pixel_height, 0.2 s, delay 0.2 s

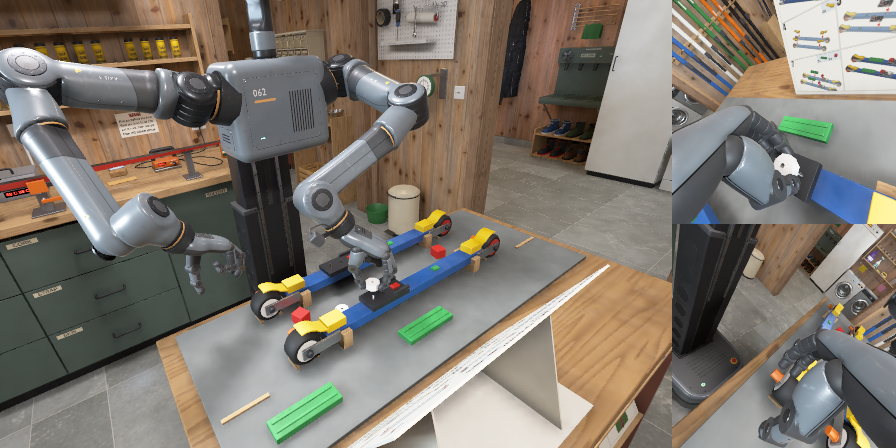R -286 439 642, 2 100 0, 67 -1 74, 66, tips 17 5 124, 27 88 125, 6 88 125, -13 41 66. L 48 466 631, 0 100 0, -100 0 4, 21, tips 17 -29 123, 25 -66 124, 6 -66 124, -13 -42 57. Base. Camera 576, -3 45 89, 100 6 0

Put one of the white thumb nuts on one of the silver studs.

R217277137500500500501t500501500i500500500m500500500r500500500 L371283108499500500486t505466485i498519494m500518491r500500500 B500500500
